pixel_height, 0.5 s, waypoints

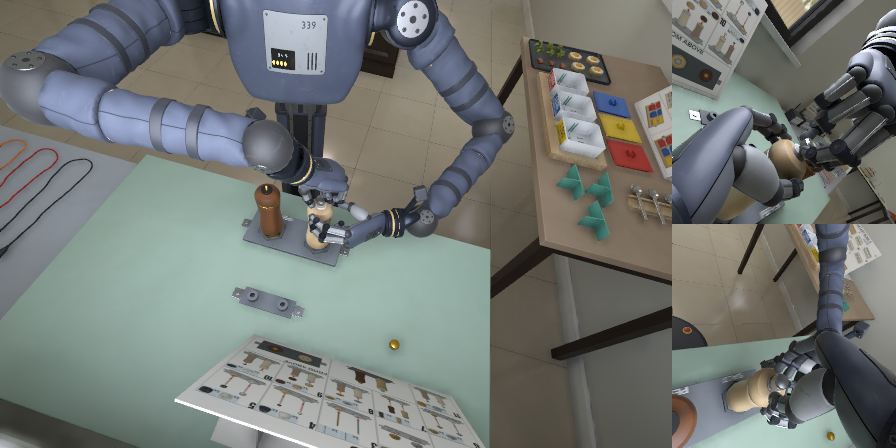R 14 523 408, 0 100 -1, 87 0 50, 24, tips 15 28 124, 24 66 125, 7 66 125, -10 40 66, -21 39 60. L 19 561 406, -87 0 49, 49 0 87, 47, tips 15 -15 124, 24 -76 125, 6 -77 125, -10 -43 56, -22 -42 51. Base. Camera 711, 7 83 55, 100 -9 0

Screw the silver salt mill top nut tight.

R320198187500373500501t500500500i500499500m500500500r500500500l501500500 L321210150500500500485t502468492i498516497m500516495r500500500l500500500 B500500500
